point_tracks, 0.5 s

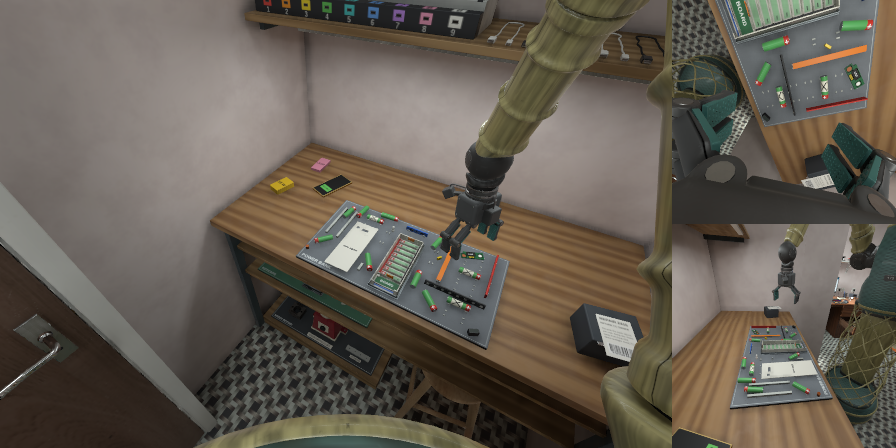R 327 50 772, 8 79 61, 88 -35 34, 112. Base. Camera 797, 0 -72 -69
0: (477.0, 203.0, 0.699)
1: (447.3, 253.5, 0.750)
2: (486.5, 233.7, 0.795)
base: (0.000, 0.000, 0.000)

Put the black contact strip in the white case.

0: (464.4, 226.7, 0.755)
1: (443.3, 275.7, 0.797)
2: (466.1, 246.9, 0.868)
base: (0.000, 0.000, 0.001)
